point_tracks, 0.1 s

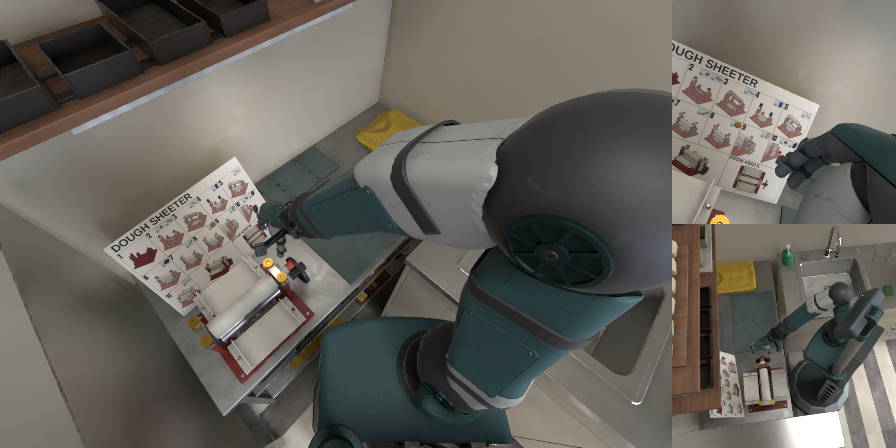R -145 32 670, -19 61 77, -49 -74 46, 69, tips 15 5 125, 24 89 126, 7 89 126. Base. Camera 917, 0 -53 -85
0: (273.2, 202.2, 0.577)
1: (279.8, 252.1, 0.649)
2: (264.7, 222.6, 0.690)
3: (0.015, 0.005, 0.125)
4: (0.024, 0.089, 0.126)
5: (0.007, 0.089, 0.126)
base: (0.000, 0.000, 0.000)

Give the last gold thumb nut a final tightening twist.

done
